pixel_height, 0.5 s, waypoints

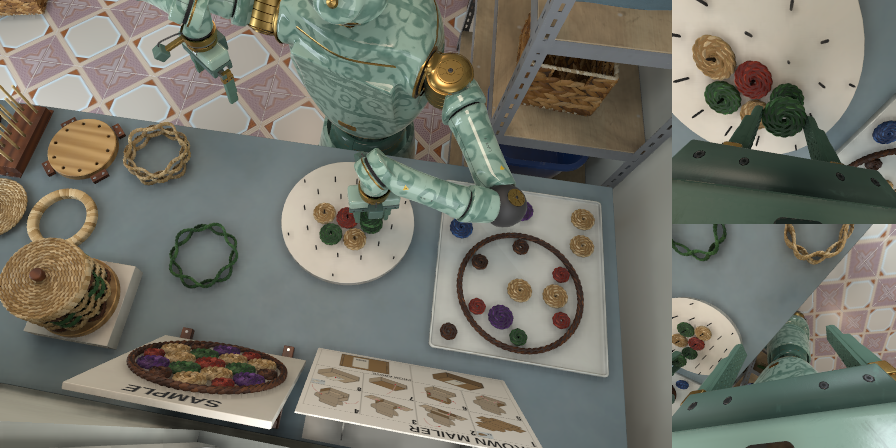R -277 860 724, 0 100 -1, -68 0 73, 110. L 71 1056 483, 1 100 -1, 100 -1 9, 57. Base. Camera 1140, -1 92 40, 100 1 0

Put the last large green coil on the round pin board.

R215081281500500500500 L343189075500524500492 B500500500
